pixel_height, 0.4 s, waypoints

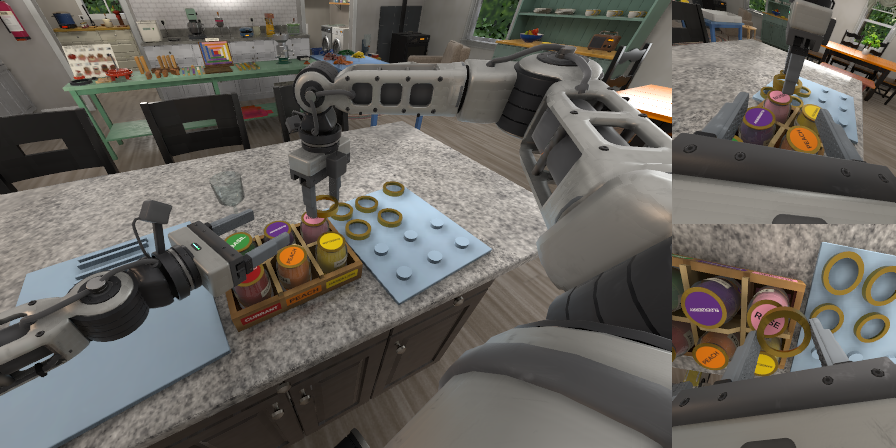R -25 309 412, 0 100 0, 62 -1 79, 59. L -120 287 312, 63 14 76, 77 0 -64, 81. Base. Head -35 42. Camera 426, 0 66 75, 100 0 0

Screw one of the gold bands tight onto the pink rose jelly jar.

R312204118500492500486 L262227139500500500500 B500500500
